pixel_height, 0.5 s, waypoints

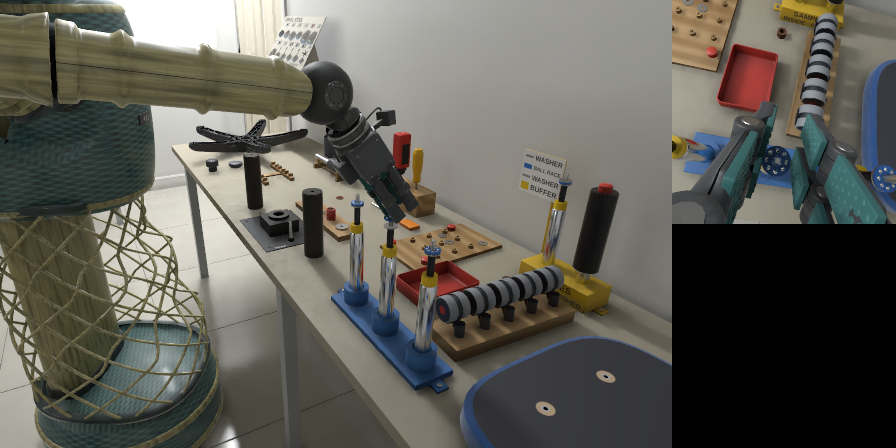R 102 292 726, 53 82 23, 39 1 -92, 24. Base. Camera 561, 0 42 91, 100 0 0

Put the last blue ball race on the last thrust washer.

R395207261500500500495 B500500500
